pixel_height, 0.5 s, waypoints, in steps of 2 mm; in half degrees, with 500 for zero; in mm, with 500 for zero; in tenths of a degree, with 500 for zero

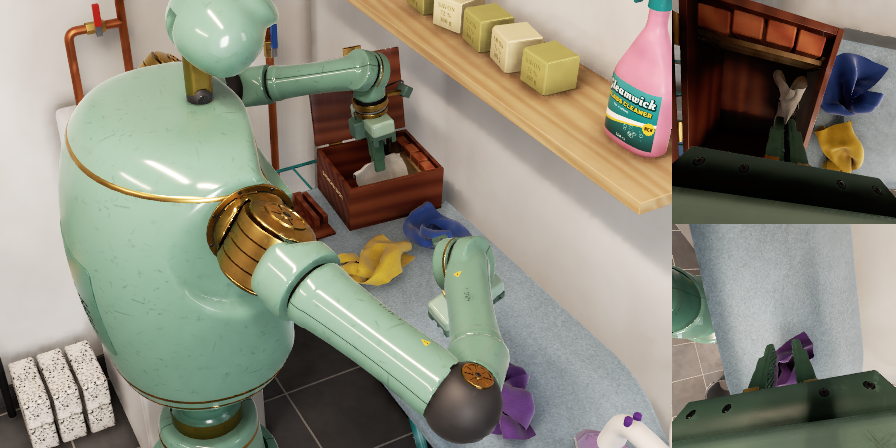R 199 1017 1150, 13 91 40, 82 -33 47, 23. L 75 1021 1651, 12 99 1, 38 -4 -93, 4. Base. Camera 2016, -1 58 82, 100 1 0

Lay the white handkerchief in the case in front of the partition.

R467326499 L369162485504499511502 B500500500
